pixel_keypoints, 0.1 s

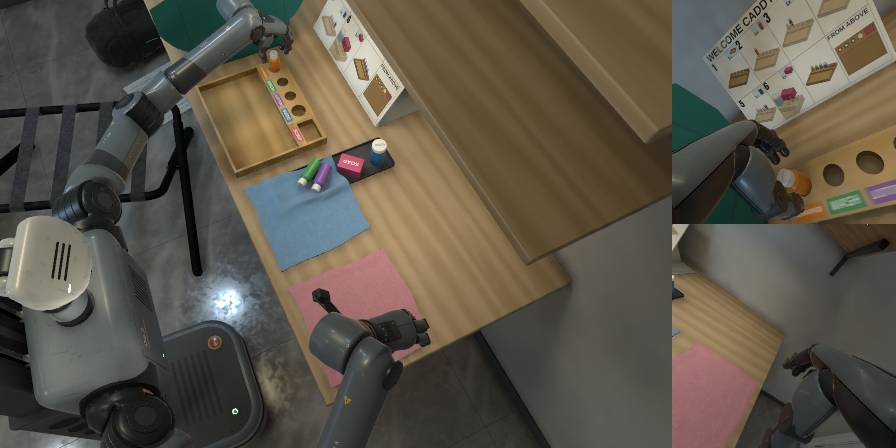R 92 207 949, -2 43 90, 93 -32 18, 96, tips 17 -13 122, 29 106 123, 6 107 125, -18 107 121. L -173 -483 1459, -9 45 89, -76 55 -36, 54, tips 17 -11 124, 27 -81 125, 6 -81 125, -13 -41 63. Base. Camera 1207, 2 -43 -90

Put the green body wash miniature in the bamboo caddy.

R557641500 L436184474426247475451227477t500505500i500494500m500494500r500500503 B500500500
